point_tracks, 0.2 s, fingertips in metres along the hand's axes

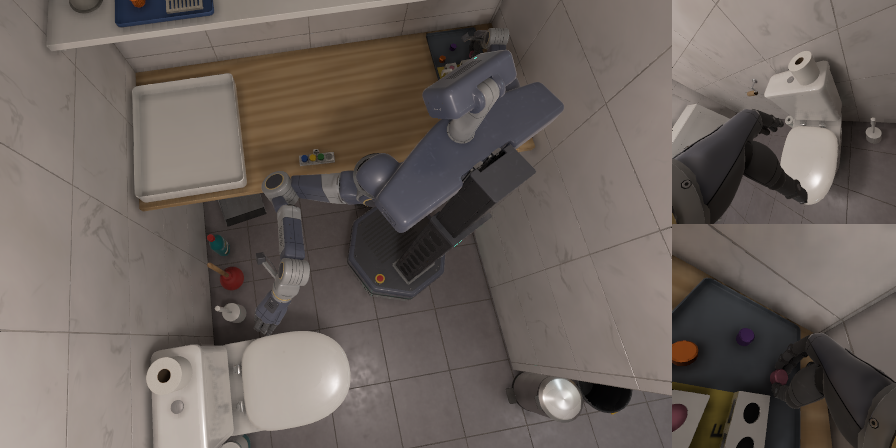R 579 -723 1636, 0 29 96, 10 -95 29, 19, tips 15 29 124, 24 62 125, 6 64 125, -10 40 64, -21 39 58. L -193 255 1166, 0 29 96, 65 -73 22, 96, tips 15 12 123, 21 -106 124, 4 -106 125, -13 -107 122, -28 -104 102. Base. Camera 2205, 0 -29 -96
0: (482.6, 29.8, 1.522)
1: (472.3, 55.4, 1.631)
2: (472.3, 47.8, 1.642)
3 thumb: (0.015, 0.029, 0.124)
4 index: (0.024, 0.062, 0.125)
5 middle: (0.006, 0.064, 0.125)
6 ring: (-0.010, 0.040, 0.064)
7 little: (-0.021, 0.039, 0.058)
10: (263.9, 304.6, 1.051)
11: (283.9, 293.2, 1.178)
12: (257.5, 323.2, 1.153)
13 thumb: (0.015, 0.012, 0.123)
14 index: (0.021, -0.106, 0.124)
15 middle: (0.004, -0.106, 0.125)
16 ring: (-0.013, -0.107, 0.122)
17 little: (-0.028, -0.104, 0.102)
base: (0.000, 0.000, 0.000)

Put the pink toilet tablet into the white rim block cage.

0: (482.6, 29.8, 1.522)
1: (472.3, 53.9, 1.633)
2: (472.3, 49.3, 1.640)
3 thumb: (0.017, 0.044, 0.120)
4 index: (0.022, 0.054, 0.123)
5 middle: (0.006, 0.058, 0.123)
6 ring: (-0.010, 0.040, 0.061)
7 little: (-0.020, 0.039, 0.056)
10: (263.9, 304.6, 1.051)
11: (283.9, 293.2, 1.178)
12: (257.6, 323.2, 1.153)
